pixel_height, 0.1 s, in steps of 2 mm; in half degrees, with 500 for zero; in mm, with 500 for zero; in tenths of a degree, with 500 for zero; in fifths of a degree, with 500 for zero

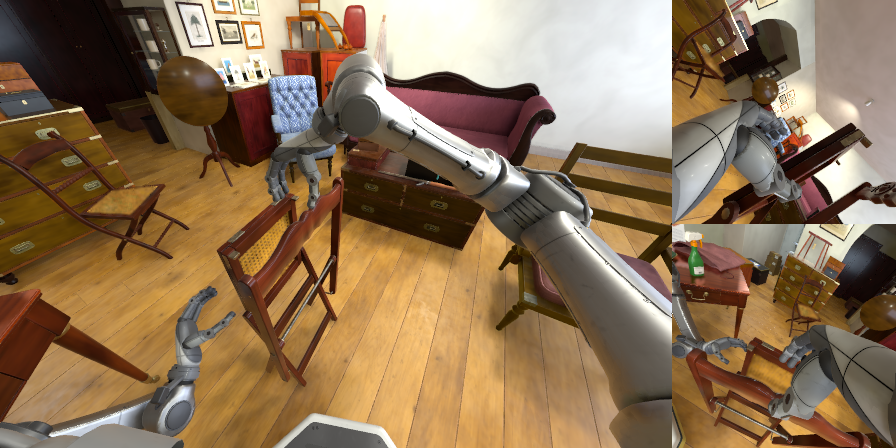R -87 265 387, -8 98 -16, -91 0 42, 61, tips 12 12 134, 25 89 135, 6 90 135, -11 91 131. L -311 551 310, 65 -26 71, 75 15 -64, 79, tips 11 -3 134, 25 -98 135, 6 -99 135, -11 -99 131. Base. Head 9 41. Camera 1152, 0 66 75, 100 0 0

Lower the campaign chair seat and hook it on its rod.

R293211428500500500490t501505500i500495500m500495500r500495500 L225294303499500497491t501497500i500506500m500505500r500505500 B500500500
